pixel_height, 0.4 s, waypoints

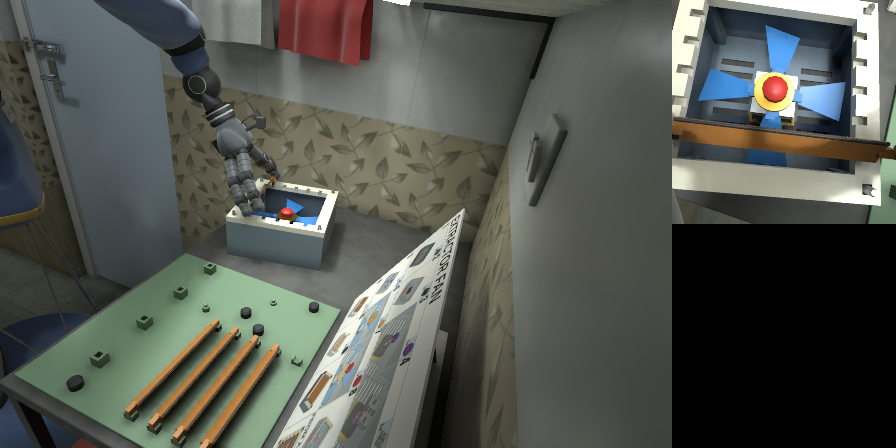R -126 390 802, 53 84 -9, -10 -4 -99, 152, tips 0 -107 167, 15 101 171, -15 106 169. Base. Camera 521, 6 50 86, 99 -11 0

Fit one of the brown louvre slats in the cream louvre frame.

R264190125501499499500t500502501i500500500m500497502 B500500500
